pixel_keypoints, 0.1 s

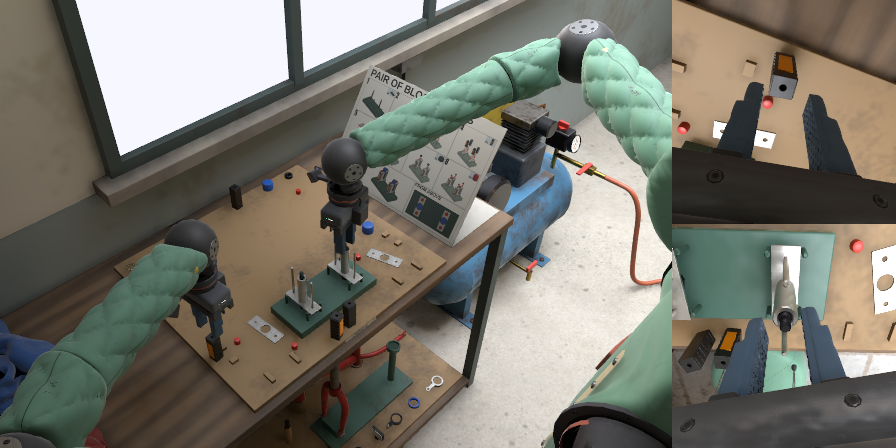R 19 39 1324, 1 75 66, 53 -57 63, 27. L -239 191 1203, 1 75 67, -78 -41 47, 32. Camera 1050, -1 -75 -66

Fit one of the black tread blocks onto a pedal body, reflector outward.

R507447474502527474515508473 L364585500
